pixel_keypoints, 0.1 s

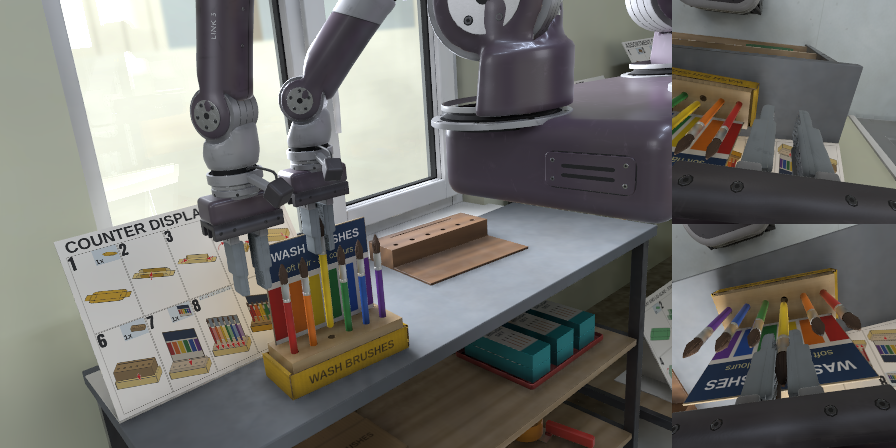R -24 30 883, 10 95 29, -83 24 -50, 13. L -111 76 747, 11 95 29, -83 25 -49, 21. Base. Camera 502, -11 -95 -29

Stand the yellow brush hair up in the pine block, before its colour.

R475418500491526499476533501 L402454500 B500500500
